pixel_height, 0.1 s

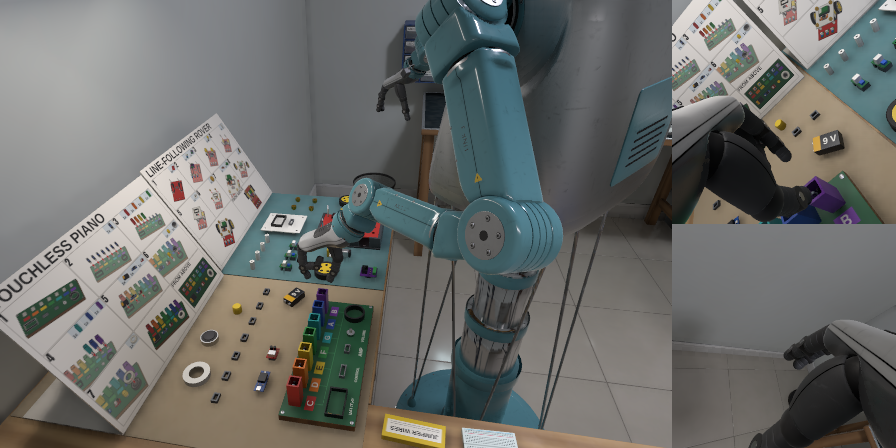R 166 413 1303, 0 100 0, -62 0 78, 96, tips 15 -12 123, 21 106 124, 4 106 125. L -46 561 703, -3 100 0, 98 3 -20, 18, tips 15 -24 124, 15 -71 125, 6 -43 71. Base. Camera 668, -1 53 85, 100 2 0

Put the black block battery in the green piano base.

R392111255 L305273092500526498503t501503500i500497500m500500502 B500500500
